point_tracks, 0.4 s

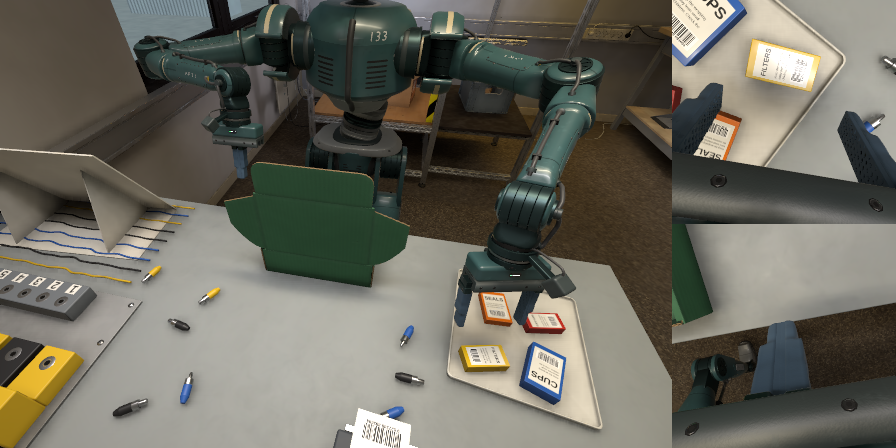R -237 -129 790, -4 88 48, -98 -13 15, 0. L 264 159 536, -1 88 47, -100 2 -4, 95. Base. Camera 581, 0 -74 -68
0: (236.0, 122.8, 0.733)
1: (244.9, 172.2, 0.789)
2: (237.4, 171.4, 0.791)
10: (507.8, 257.5, 0.480)
11: (456.2, 316.8, 0.534)
12: (522.1, 314.9, 0.538)
base: (0.000, 0.000, 0.000)

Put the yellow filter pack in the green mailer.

0: (236.0, 122.9, 0.733)
1: (244.9, 172.3, 0.789)
2: (237.4, 171.5, 0.791)
10: (503.9, 286.6, 0.498)
11: (454.1, 341.1, 0.551)
12: (518.2, 339.8, 0.555)
